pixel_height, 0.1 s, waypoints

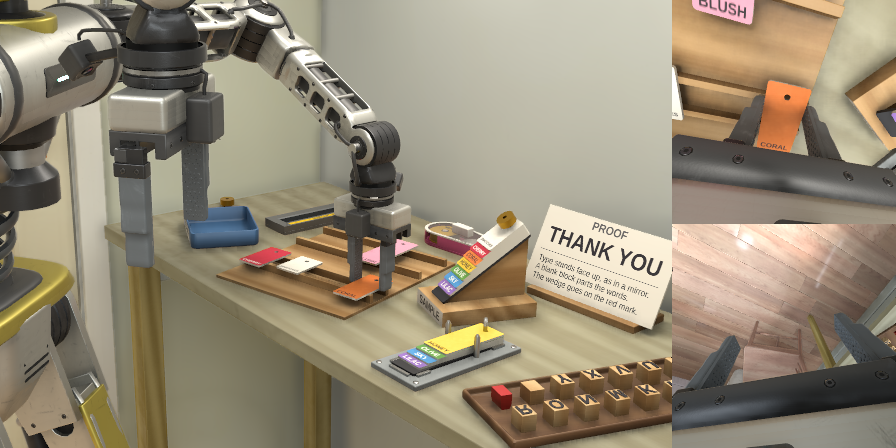R -134 279 820, 0 100 0, 23 0 97, 110. L 60 578 1474, 0 100 0, 78 0 -63, 45. Base. Camera 608, 0 32 95, 100 -1 0

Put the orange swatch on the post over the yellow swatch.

R169226330 L370272038500500500497 B500500500
